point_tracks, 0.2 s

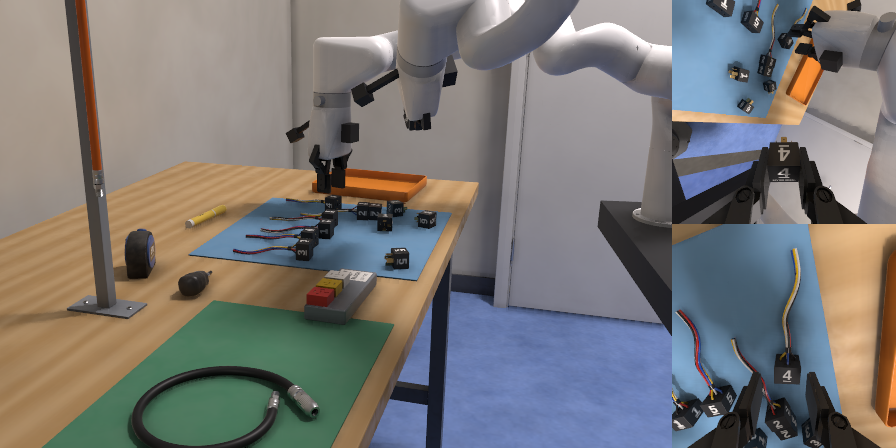R -10 -93 1453, -1 96 28, 55 -23 80, 44. L 136 -191 1197, 5 40 92, -20 -89 40, 27. Camera 415, 0 -95 -30
0: (330.8, 119.6, 1.418)
1: (321.6, 180.8, 1.427)
2: (338.8, 175.1, 1.478)
10: (419.5, 68.1, 1.087)
11: (411.7, 99.1, 1.206)
12: (418.6, 122.0, 1.188)

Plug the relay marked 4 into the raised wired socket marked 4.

0: (329.9, 119.9, 1.423)
1: (320.7, 180.8, 1.434)
2: (338.7, 174.8, 1.483)
10: (420.4, 69.3, 1.090)
11: (414.7, 105.6, 1.205)
12: (417.5, 115.5, 1.197)
